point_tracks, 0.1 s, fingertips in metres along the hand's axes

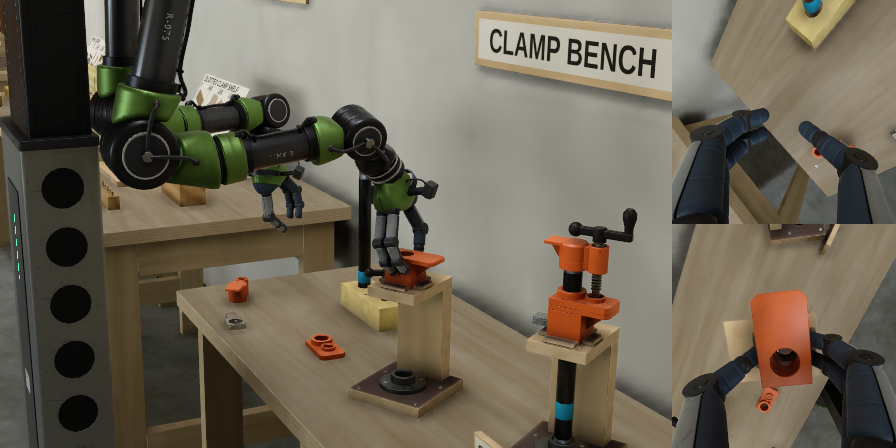R 118 62 1690, 19 98 10, -59 19 -78, 43, tips 0 -30 144, 12 30 146, -12 30 146. L -103 -11 2199, 32 81 50, -44 59 -67, 32, tips 0 25 145, 12 -24 146, -12 -24 146. Base. Camera 736, 0 -97 -26
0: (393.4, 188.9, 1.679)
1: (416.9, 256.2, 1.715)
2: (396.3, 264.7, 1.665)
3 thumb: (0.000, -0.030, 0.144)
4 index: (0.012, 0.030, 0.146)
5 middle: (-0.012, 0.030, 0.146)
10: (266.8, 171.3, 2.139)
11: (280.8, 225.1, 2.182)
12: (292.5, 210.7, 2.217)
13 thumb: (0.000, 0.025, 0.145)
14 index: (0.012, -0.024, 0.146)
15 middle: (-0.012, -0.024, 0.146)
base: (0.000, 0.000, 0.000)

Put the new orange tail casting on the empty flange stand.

0: (392.7, 188.3, 1.679)
1: (416.4, 255.5, 1.715)
2: (395.4, 264.1, 1.665)
3 thumb: (0.000, -0.032, 0.145)
4 index: (0.012, 0.032, 0.146)
5 middle: (-0.012, 0.032, 0.146)
10: (266.8, 171.2, 2.139)
11: (280.8, 225.0, 2.181)
12: (292.5, 210.5, 2.217)
base: (0.000, 0.000, -0.001)
